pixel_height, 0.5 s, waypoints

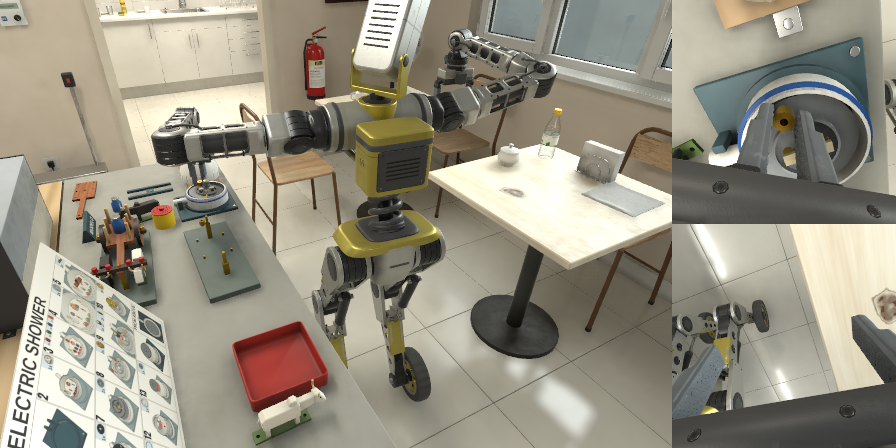R 400 456 1479, 0 100 0, 94 0 34, 110. L -447 628 1240, 0 100 0, 100 0 -5, 20. Base. Camera 697, 0 54 84, 100 1 0

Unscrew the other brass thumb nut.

L199179069500392500480 B500500500
